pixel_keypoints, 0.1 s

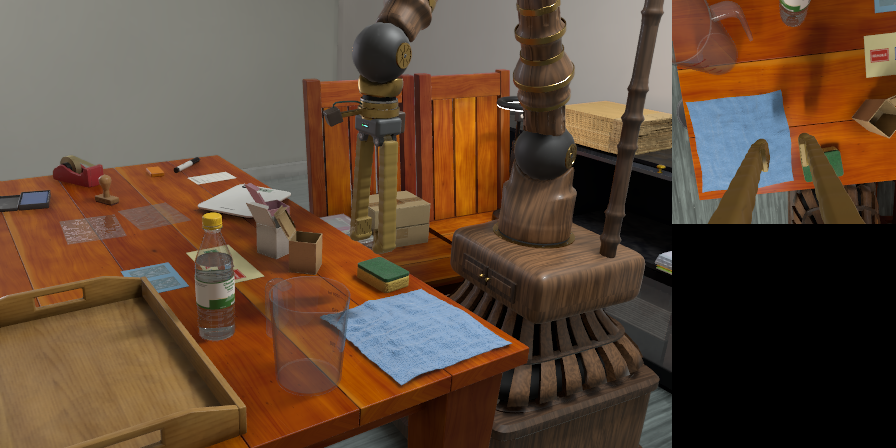R 65 20 1193, -3 94 35, -54 -31 78, 48. Camera 1350, 3 -93 -36

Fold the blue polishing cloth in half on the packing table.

R538435507547539507525520507
